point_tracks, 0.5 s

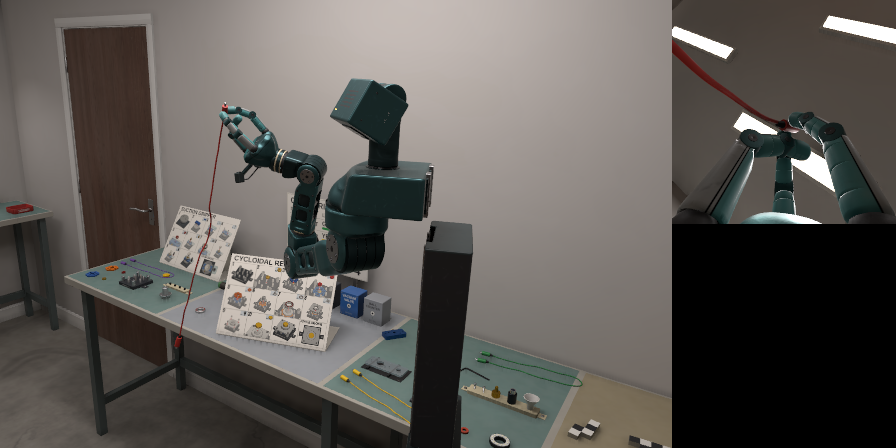R -262 -259 1288, -67 -64 -38, 67 -29 -68, 17, tips 0 22 125, 13 8 156, -11 6 153. Base. Camera 1805, 3 -96 -28
0: (262.0, 149.9, 1.335)
1: (222.2, 118.7, 1.301)
2: (230.3, 112.2, 1.276)
3: (0.000, 0.022, 0.125)
4: (0.013, 0.008, 0.156)
5: (-0.011, 0.006, 0.153)
base: (0.000, 0.000, 0.000)

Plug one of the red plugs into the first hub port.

0: (262.8, 149.9, 1.335)
1: (224.7, 117.4, 1.297)
2: (229.4, 113.5, 1.282)
3: (0.000, 0.022, 0.124)
4: (0.001, 0.001, 0.150)
5: (0.003, -0.001, 0.145)
base: (0.007, 0.000, 0.064)
